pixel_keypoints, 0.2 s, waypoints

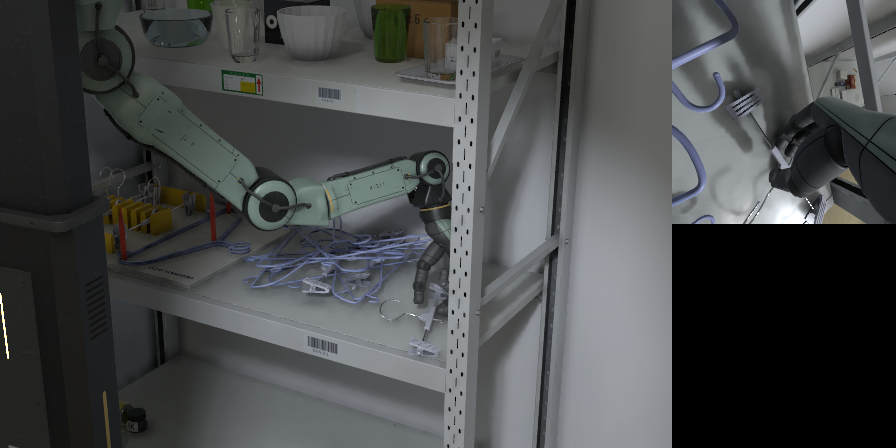R 188 152 2099, -43 90 2, 90 42 10, 29, tips 19 32 149, 31 82 150, 9 80 150, -14 49 79. Base. Camera 901, -1 -94 -35

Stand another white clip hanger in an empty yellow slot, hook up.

R621530500582603500607620500t500500500i500501500m500501500r500500500 B500500500
